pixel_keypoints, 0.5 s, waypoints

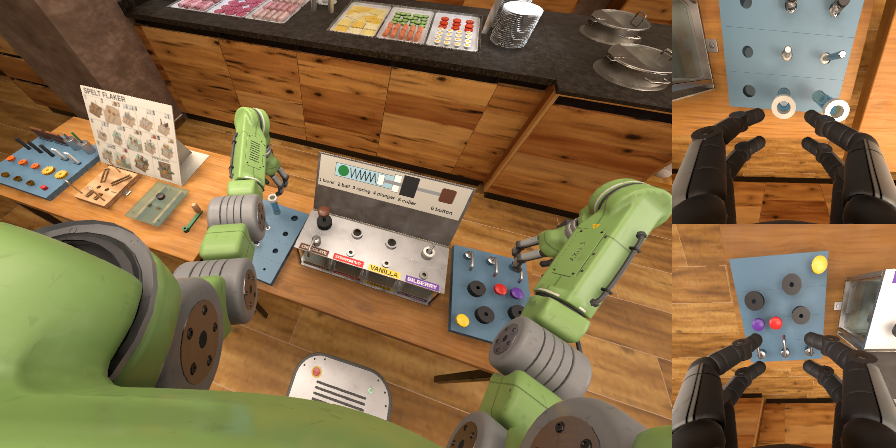R 494 105 643, 0 54 84, -95 -27 18, 46, tips 18 -31 147, 18 31 146, -18 31 146, -18 -31 146. L -224 -129 894, 0 55 83, -95 -27 18, 44, tips 18 30 146, 18 -30 146, -18 -30 147, -18 30 147. Base. Camera 833, 0 -54 -84

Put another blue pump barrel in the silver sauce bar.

R730527500710568499679555501t500500500i500501500m500501500r500499500 L430418538430449535448457534t500500500i500500500m500500500r500500500 B500500500
